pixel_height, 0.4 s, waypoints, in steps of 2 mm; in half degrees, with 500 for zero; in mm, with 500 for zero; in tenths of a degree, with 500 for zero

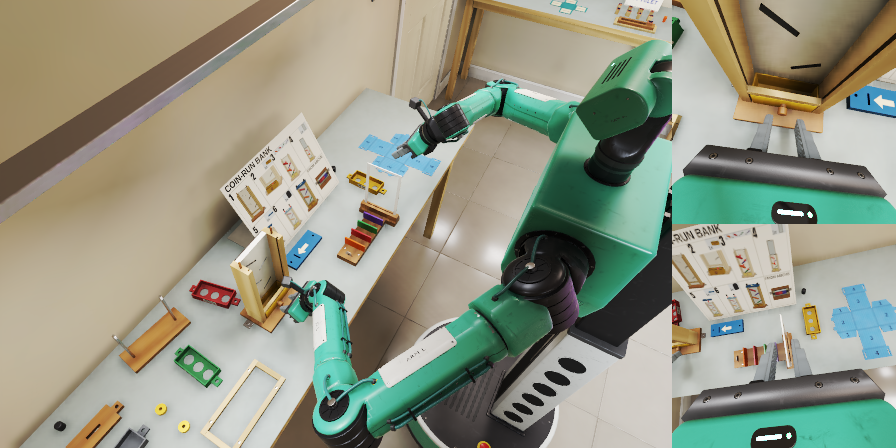R 180 845 953, -53 78 33, 53 0 85, 22. L -143 1102 592, -56 76 34, 51 0 86, 33. Base. Camera 1936, 0 78 63, 100 1 0

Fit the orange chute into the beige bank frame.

R398151545 L310282437498500498496 B500500500
